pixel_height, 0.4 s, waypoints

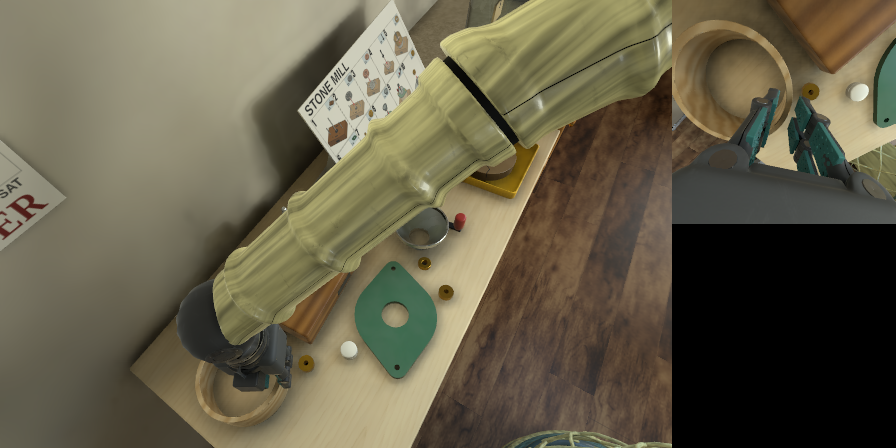R -168 597 142, 0 100 1, 100 0 0, 24. Camera 675, -9 82 57, 99 12 0

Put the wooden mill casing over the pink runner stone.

R275370069500500500500
